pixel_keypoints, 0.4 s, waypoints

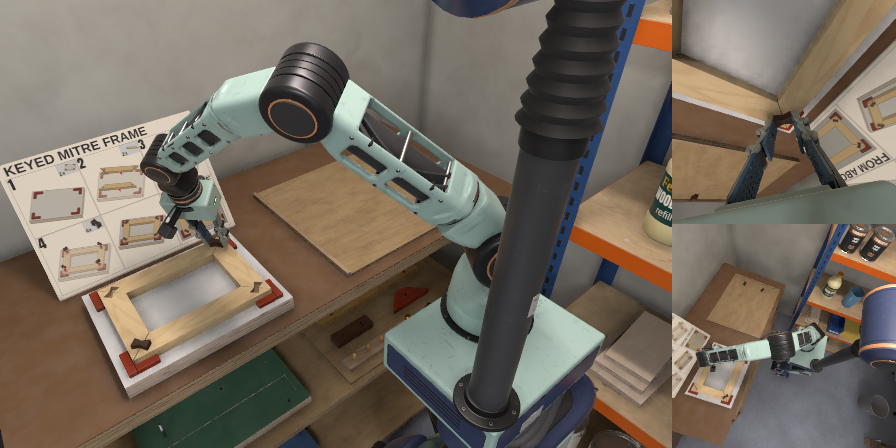R -268 27 1069, 8 49 87, -99 -5 12, 29. Base. Camera 732, -4 -80 -60

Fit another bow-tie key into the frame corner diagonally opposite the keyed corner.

R362479504387521504371519503
